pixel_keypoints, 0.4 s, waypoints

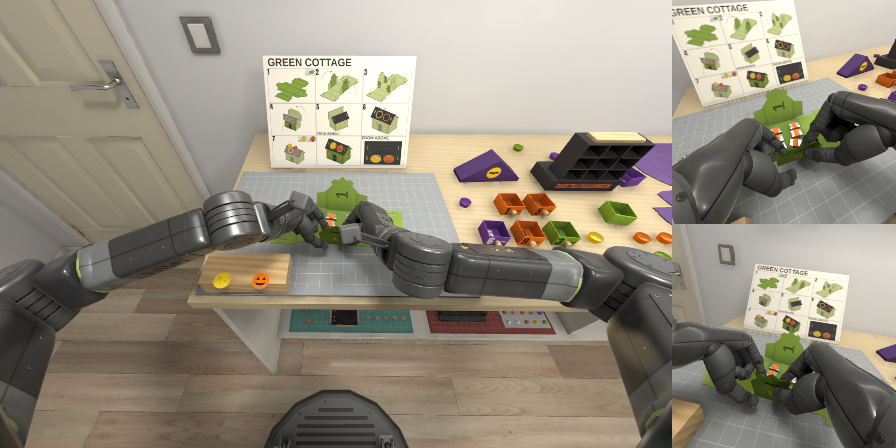R 16 17 539, -51 31 80, 14 -89 43, 0, tips 16 38 124, 17 49 125, 7 45 63, -10 43 56, -22 41 51. L -24 28 550, 53 59 61, -10 75 -65, 10, tips 15 -29 124, 15 -65 126, 7 -43 74, -10 -40 66, -22 -39 59. Base. Head 0 45. Camera 492, 0 -65 -76

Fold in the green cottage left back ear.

R542483507506518506507506506t501511496i502491497m500500500r500500500l501499501 L453465501487524505489512497t500500500i500502499m500500500r500500500l500500500 B500500500 E500500
